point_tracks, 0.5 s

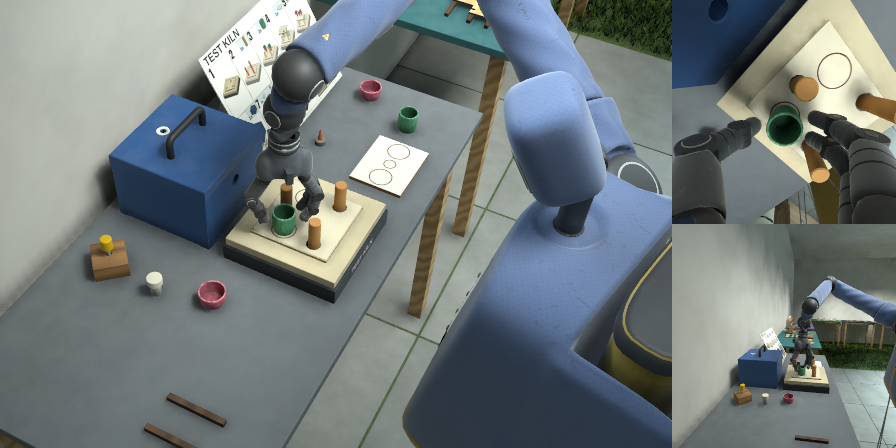R -106 -26 1719, -5 68 73, 96 -17 22, 60, tips 0 -42 177, 15 41 178, -15 40 178. Base. Camera 2164, 5 -68 -73
0: (282.8, 167.0, 1.631)
1: (263.1, 213.5, 1.710)
2: (301.5, 206.9, 1.728)
3: (0.000, -0.042, 0.177)
4: (0.015, 0.041, 0.178)
5: (-0.015, 0.040, 0.178)
base: (0.000, 0.000, 0.000)

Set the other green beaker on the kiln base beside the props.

0: (290.6, 137.9, 1.603)
1: (269.4, 186.8, 1.682)
2: (309.9, 179.9, 1.701)
3: (0.000, -0.044, 0.177)
5: (-0.015, 0.041, 0.178)
